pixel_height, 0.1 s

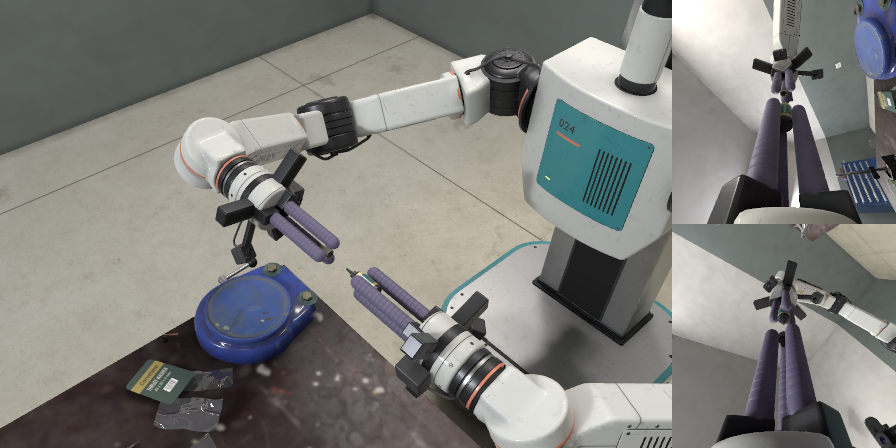R -15 585 587, 69 9 -72, 11 97 23, 12. L 35 592 534, -69 -9 72, -24 96 -11, 18. Camera 810, 0 68 74, 100 0 0

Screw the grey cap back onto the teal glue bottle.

R333257224500500500495 L365284219500500500482
